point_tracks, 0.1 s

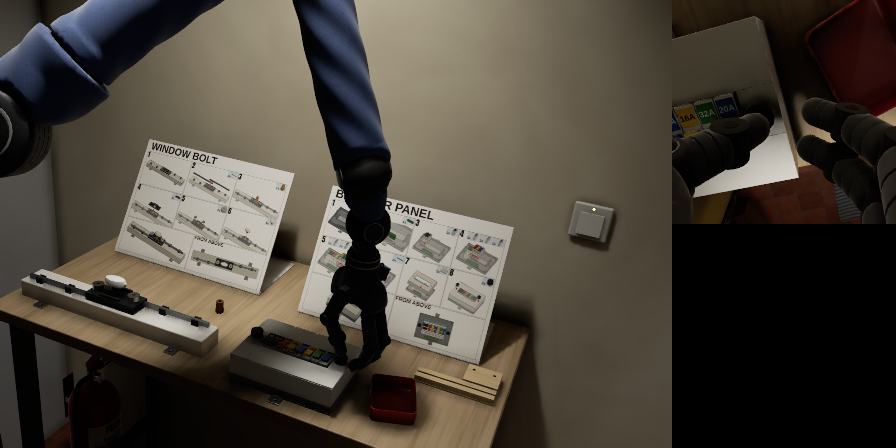R 26 237 1290, -11 90 41, 75 35 -56, 21, tips 0 -22 176, 15 22 178, -15 21 178. Base. Camera 829, 9 -91 -40
0: (357.0, 295.5, 1.241)
1: (340.8, 346.4, 1.302)
2: (357.8, 356.4, 1.279)
3: (0.000, -0.022, 0.176)
4: (0.015, 0.022, 0.178)
5: (-0.015, 0.021, 0.178)
base: (0.000, 0.000, 0.000)

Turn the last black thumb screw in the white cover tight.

0: (352.5, 298.8, 1.239)
1: (341.1, 348.2, 1.306)
2: (350.5, 361.5, 1.271)
3: (0.000, -0.023, 0.177)
5: (-0.015, 0.021, 0.179)
